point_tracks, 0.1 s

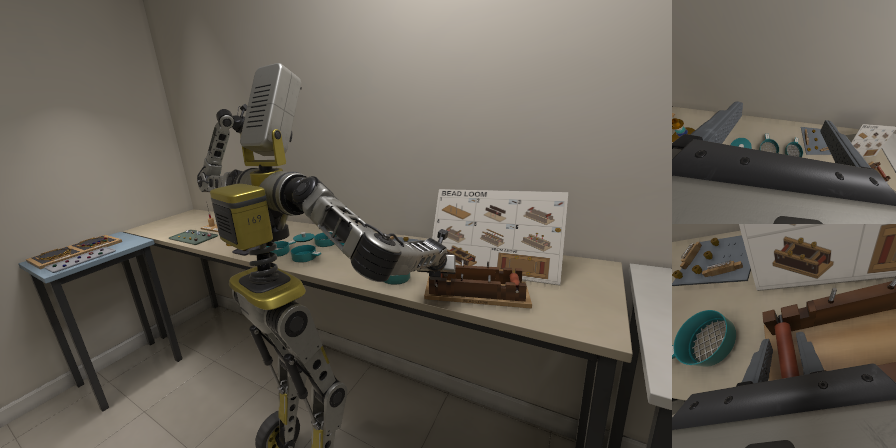R 331 156 1119, 33 38 86, 93 2 -37, 35. L -277 -380 1491, 76 16 63, 64 -2 -77, 110. Base. Camera 592, -11 -95 -31
0: (434.1, 260.4, 1.016)
1: (428.6, 270.6, 1.129)
2: (446.1, 271.7, 1.109)
10: (245.1, 125.5, 1.415)
11: (278.6, 131.6, 1.441)
12: (263.6, 138.0, 1.541)
base: (0.000, 0.000, 0.000)

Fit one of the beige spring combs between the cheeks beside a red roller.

0: (433.5, 246.9, 1.003)
1: (428.0, 258.5, 1.116)
2: (445.7, 259.5, 1.096)
10: (245.1, 125.6, 1.415)
11: (278.5, 131.7, 1.441)
12: (263.6, 138.0, 1.541)
